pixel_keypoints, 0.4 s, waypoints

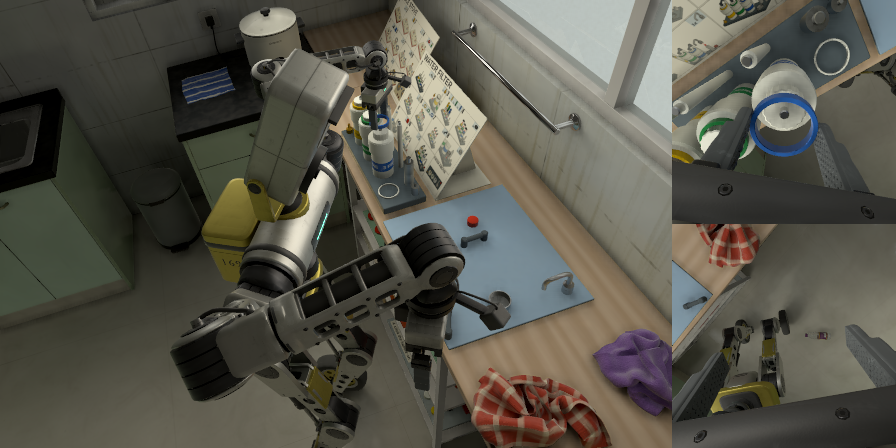R 136 176 742, 12 67 73, -26 74 -63, 110. L 129 -312 1512, 12 67 73, -47 69 -55, 59. Base. Camera 1158, -12 -67 -74

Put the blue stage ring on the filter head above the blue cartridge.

R592610500 L540294504537356506547336502 B500500500
